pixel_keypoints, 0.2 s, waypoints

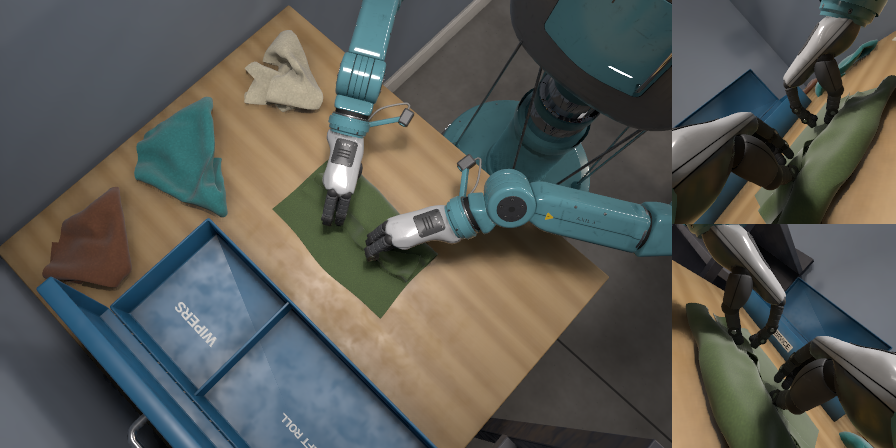R 4 -19 944, -12 65 75, -25 71 -66, 12, tips 15 33 124, 21 61 125, 4 61 125. L 74 38 923, -41 38 83, 86 -14 49, 10, tips 16 -35 124, 21 -60 125, 4 -60 125. Base. Camera 1773, 1 -29 -96

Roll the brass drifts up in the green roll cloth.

R511404502504471503499493500t500498500i500500500m500500500 L582494502551533503534538501t500504501i500501499m500500500 B500500500
